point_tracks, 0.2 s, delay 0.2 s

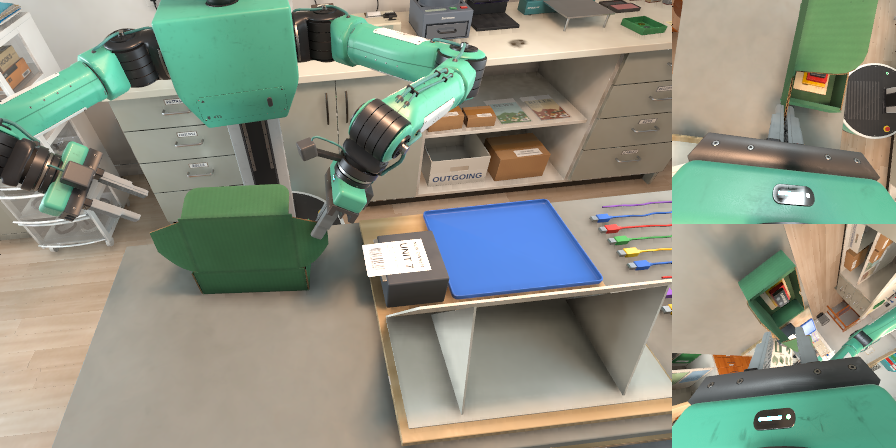R -342 -34 676, 72 34 60, 12 -92 36, 34. L -30 9 696, -46 70 54, -6 -63 77, 3. Base. Camera 659, -5 -70 -71
0: (53.4, 174.3, 0.603)
1: (129.5, 217.6, 0.666)
2: (139.2, 189.0, 0.686)
10: (350.4, 175.8, 0.631)
11: (317.6, 224.2, 0.705)
12: (318.0, 232.5, 0.687)
base: (0.000, 0.000, 0.000)

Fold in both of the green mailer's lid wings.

0: (62.2, 165.1, 0.601)
1: (122.4, 227.0, 0.646)
2: (135.2, 202.4, 0.695)
10: (350.2, 178.2, 0.633)
11: (317.7, 225.4, 0.708)
12: (318.0, 234.3, 0.690)
